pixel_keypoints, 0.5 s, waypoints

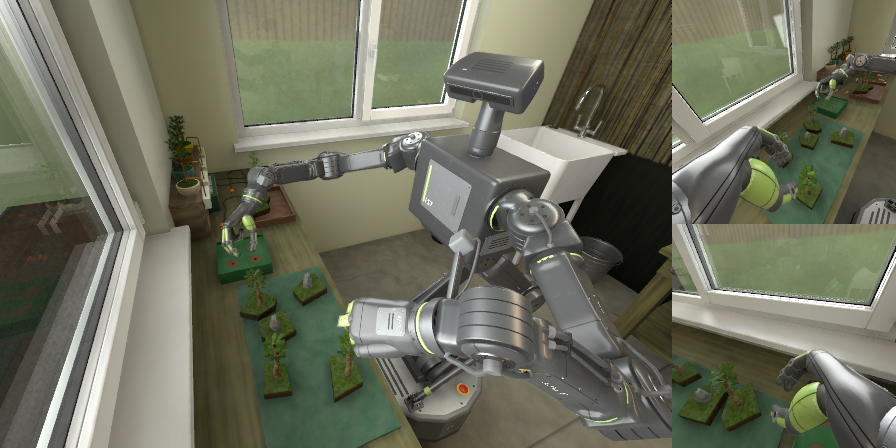R -259 75 862, 26 97 3, -89 25 -39, 26, tips 15 26 124, 24 68 125, 6 68 126, -10 40 66, -21 39 59. L 59 163 492, 1 45 89, 99 13 -8, 27, tips 15 -26 124, 24 -67 125, 6 -68 125, -10 -40 66, -21 -39 60. Base. Camera 707, 3 -82 -58

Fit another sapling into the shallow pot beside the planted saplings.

R389532455419580485402597464t500501500i500500500m500500500r500500500l500500500 L544626499552652499520644499t501500500i500499500m500500500r500500499l500500500 B500500500
